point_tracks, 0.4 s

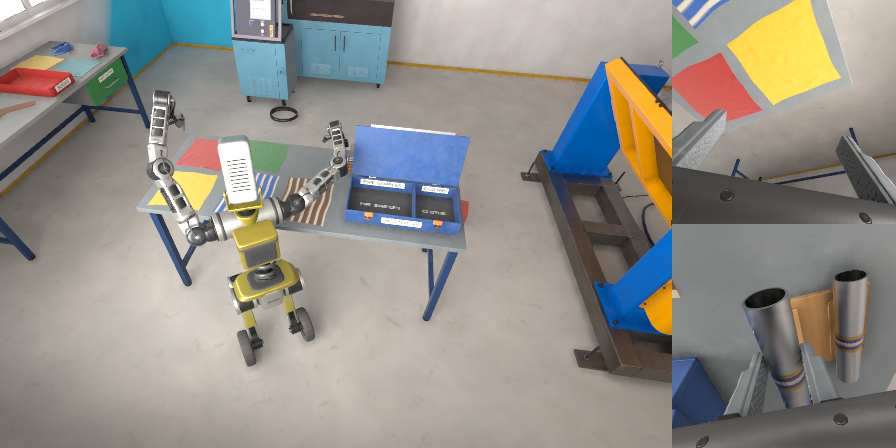R 47 -376 2125, 24 69 68, 2 -71 70, 33. L -749 -412 1675, -24 45 86, -76 46 -45, 110. Base. Camera 1386, 2 -68 -73
0: (338.3, 139.7, 2.043)
1: (343.2, 160.0, 2.107)
2: (343.3, 154.6, 2.144)
10: (165.0, 113.0, 1.572)
11: (154.9, 136.8, 1.645)
12: (182.7, 126.8, 1.704)
base: (0.000, 0.000, 0.000)

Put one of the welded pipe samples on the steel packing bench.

0: (325.6, 136.5, 2.006)
1: (331.2, 156.9, 2.071)
2: (331.3, 152.3, 2.103)
10: (165.0, 113.0, 1.572)
11: (154.9, 136.8, 1.645)
12: (182.7, 126.8, 1.705)
